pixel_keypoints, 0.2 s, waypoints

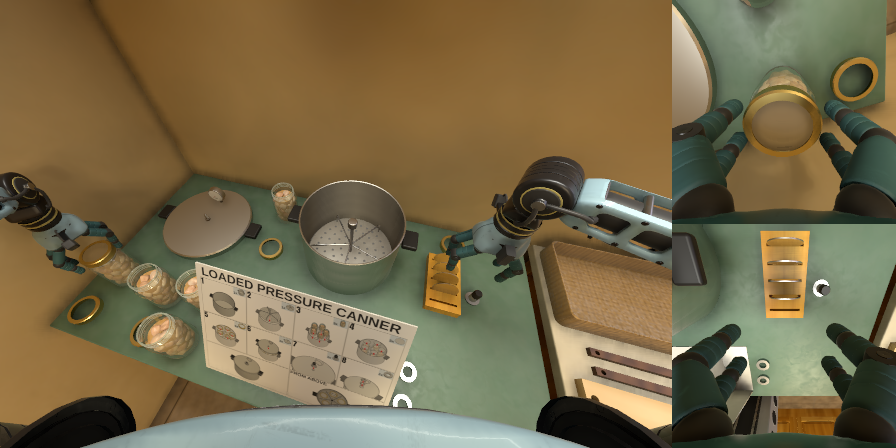R 291 83 513, 0 60 80, 96 22 -17, 79, tips 19 -48 131, 19 47 131, -19 47 131, -19 -47 131. L -625 75 636, 0 60 80, -60 64 -48, 75, tips 19 45 131, 19 -46 131, -19 -46 131, -19 46 131. Base. Head 0 53. Camera 684, 0 -60 -80

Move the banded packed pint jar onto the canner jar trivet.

R668508500610548501664567499t500500500i500500500m500500500r500500500 L217500499247563494271520503t500495500i500507500m500507500r500493500 B500500500 E499500
